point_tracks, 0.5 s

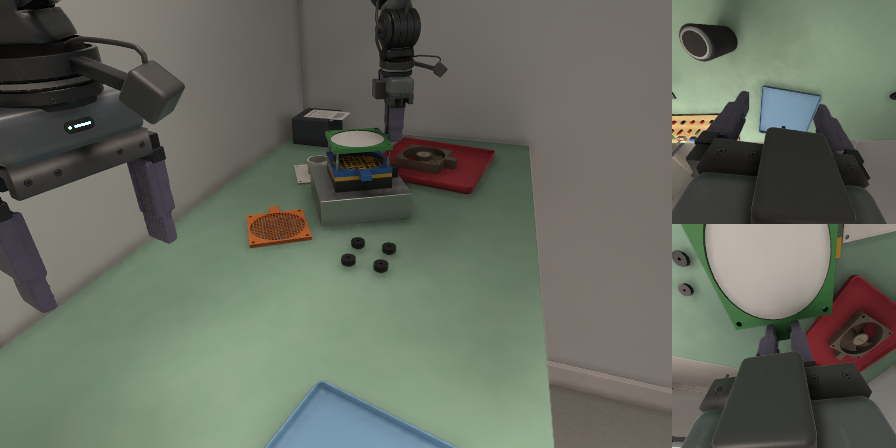R 124 -196 925, 2 87 50, -16 -49 86, 21. L -182 24 337, 2 87 50, 53 -43 73, 94. Base. Camera 453, -2 -87 -50
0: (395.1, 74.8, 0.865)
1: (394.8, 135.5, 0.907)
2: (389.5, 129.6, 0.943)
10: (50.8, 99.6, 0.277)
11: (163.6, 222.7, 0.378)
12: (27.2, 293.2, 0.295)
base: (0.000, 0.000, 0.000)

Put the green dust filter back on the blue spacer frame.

0: (395.3, 77.6, 0.869)
1: (393.6, 136.3, 0.920)
2: (391.0, 133.4, 0.937)
10: (50.7, 99.6, 0.277)
11: (163.6, 222.7, 0.378)
12: (27.1, 293.2, 0.295)
